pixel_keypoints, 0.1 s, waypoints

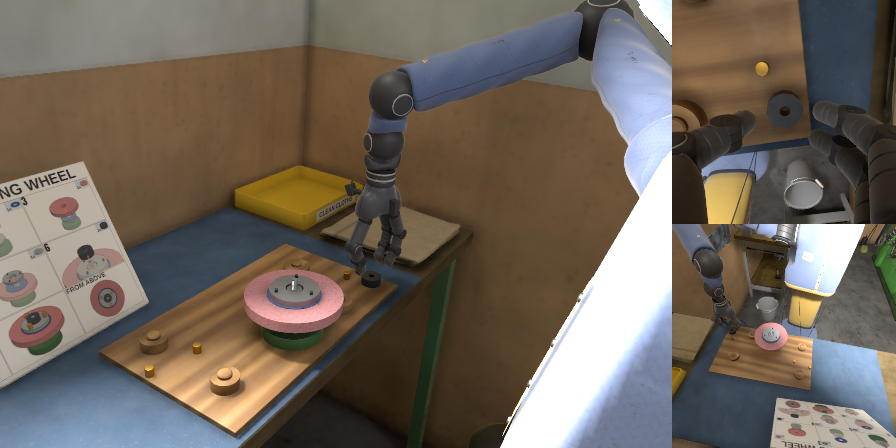R 80 76 1188, -5 90 43, 70 -27 66, 54, tips 0 -39 176, 15 37 178, -15 37 178. Base. Camera 632, 7 -91 -42

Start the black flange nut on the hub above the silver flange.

R540482505523565503548547506t500500500i500500500m500500500 B500500500
